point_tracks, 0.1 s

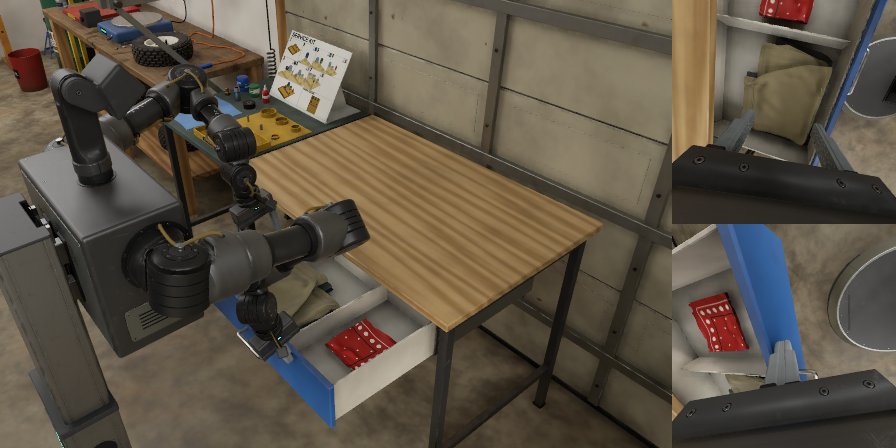R -119 327 1484, 27 67 69, -73 61 -30, 0. L -195 32 1633, 23 76 61, -76 53 -37, 79. Base. Camera 1226, -3 -83 -56
0: (269.6, 329.0, 1.401)
1: (289.5, 353.0, 1.487)
2: (283.4, 358.5, 1.481)
10: (248.7, 200.2, 1.560)
11: (248.1, 244.8, 1.615)
12: (277.4, 225.1, 1.652)
base: (0.000, 0.000, 0.000)

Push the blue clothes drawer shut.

0: (276.7, 325.6, 1.411)
1: (296.7, 349.0, 1.498)
2: (290.6, 354.5, 1.492)
10: (249.1, 200.2, 1.561)
11: (248.4, 244.8, 1.615)
12: (277.7, 225.1, 1.652)
